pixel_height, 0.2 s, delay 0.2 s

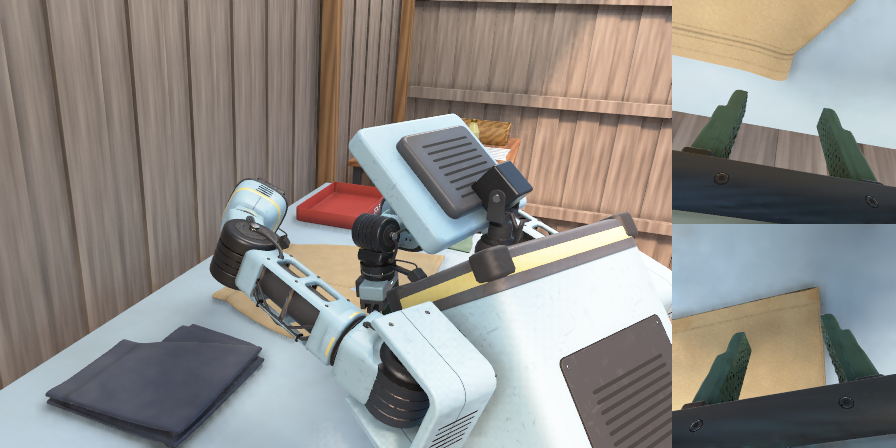R 117 569 953, 13 99 -5, -36 0 -93, 61. L -232 543 1175, -43 89 16, -37 -1 -93, 61. Base. Camera 636, 1 34 94, 100 -4 0

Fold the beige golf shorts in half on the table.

R383346034499499499500 L223280040503500506500 B500500500
